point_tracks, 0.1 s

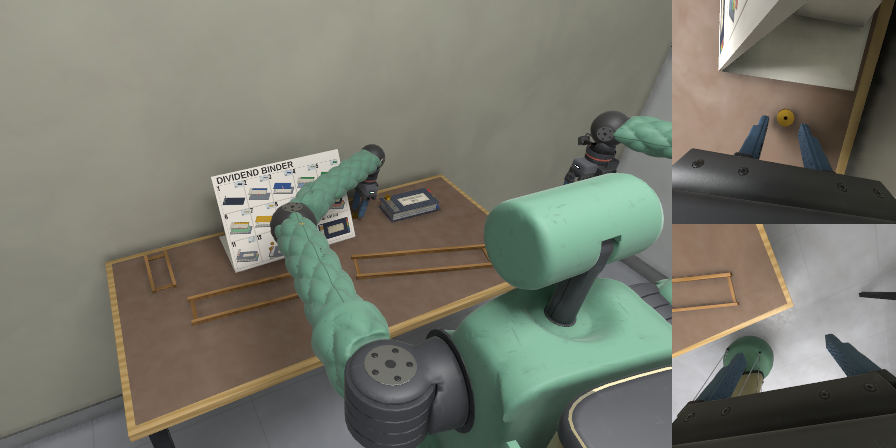R 683 -74 1273, -2 79 61, 96 -15 23, 110. L 80 -52 1635, -19 82 55, -36 -57 73, 42. Base. Camera 996, 2 -79 -61
0: (596.3, 158.5, 1.200)
1: (560.5, 199.6, 1.258)
2: (599.5, 193.1, 1.288)
10: (364.9, 179.4, 1.569)
11: (354.0, 203.9, 1.657)
12: (360.9, 213.4, 1.612)
base: (0.000, 0.000, 0.000)

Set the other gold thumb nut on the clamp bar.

0: (596.2, 158.5, 1.200)
1: (560.4, 199.5, 1.258)
2: (599.4, 193.1, 1.288)
10: (364.1, 182.8, 1.577)
11: (351.5, 206.9, 1.662)
12: (358.3, 216.5, 1.617)
